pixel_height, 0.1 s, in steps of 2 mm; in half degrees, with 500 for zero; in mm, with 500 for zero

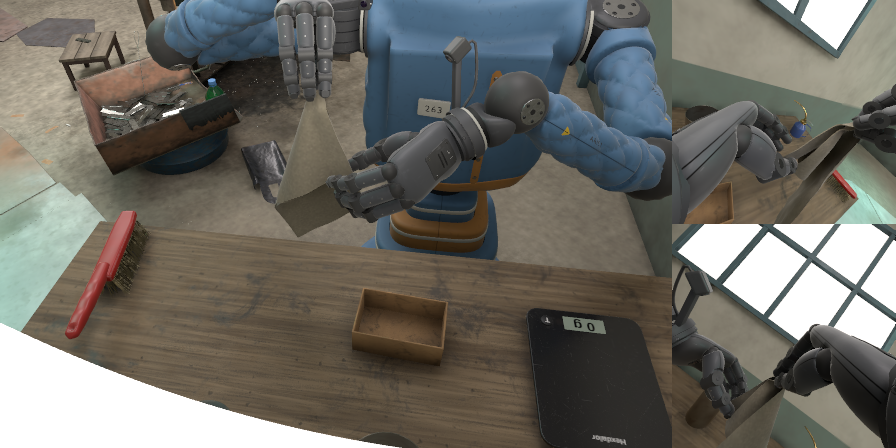R -31 292 519, 3 67 -74, 3 -74 -67, 0, tips 15 38 124, 24 49 124, 6 49 125, -13 48 121. L -3 390 471, -84 45 30, 33 0 94, 21, tips 17 -27 123, 25 -65 124, 6 -63 124, -14 -63 121. Camera 1478, -3 71 71, 100 4 0

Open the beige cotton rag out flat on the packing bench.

R318086593500500500501t504524491i499488495m500492496r499501500 L345176544500500500493t500498500i500504500m500505500r500505500
